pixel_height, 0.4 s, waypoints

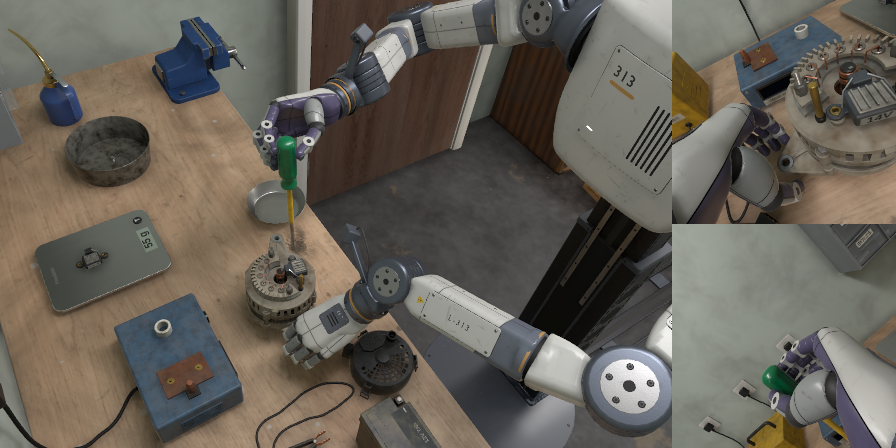R -32 541 579, -4 4 -100, -100 -6 4, 19, tips 16 33 123, 20 68 126, 4 67 125, -13 65 123, -28 64 109. L 8 862 470, -14 96 24, 86 0 51, 44, tips 15 -17 124, 21 -76 125, 4 -76 125, -12 -76 122, -28 -79 109. Base. Camera 914, 5 77 64, 100 -6 0

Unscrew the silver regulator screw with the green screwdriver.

R289150374499566500485t501525490i500486496m500491497r501495499 L309334052500500500499t500500500m500499500r500500500l500500500 B500500500
